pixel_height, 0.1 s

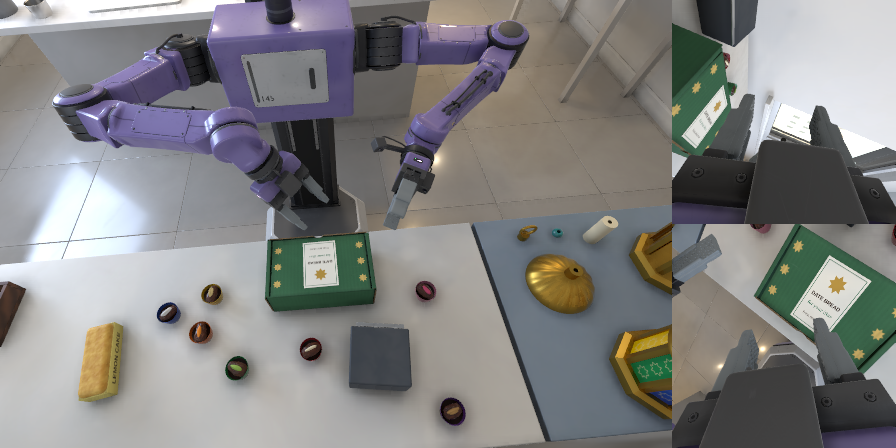R -73 556 384, 51 85 -13, -62 26 -74, 60. L 95 557 364, -39 18 -90, 8 -97 -23, 60. Base. Camera 777, -3 85 53, 100 4 0

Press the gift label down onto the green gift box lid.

R309206230500500500500 L394216219500500500500 B500500500
